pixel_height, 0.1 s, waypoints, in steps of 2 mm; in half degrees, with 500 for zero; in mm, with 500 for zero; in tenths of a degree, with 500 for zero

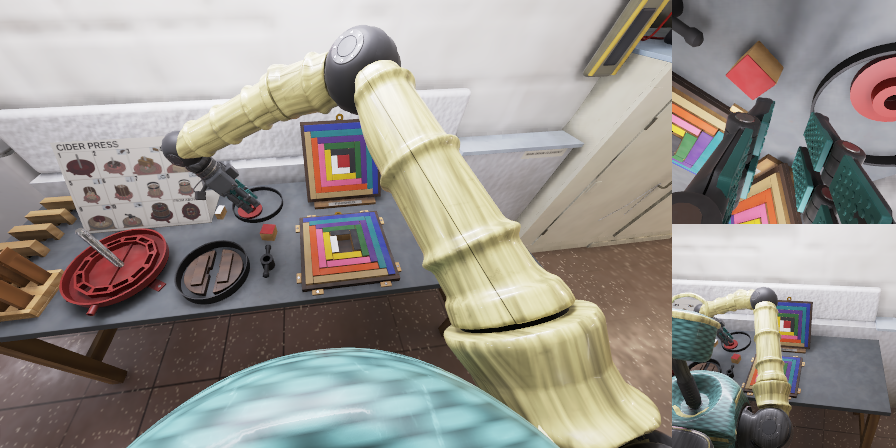R -278 511 573, 45 88 13, -45 10 89, 28. Base. Camera 1347, 0 73 68, 100 0 0

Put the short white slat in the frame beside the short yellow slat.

R236197418509464495501 B500500500
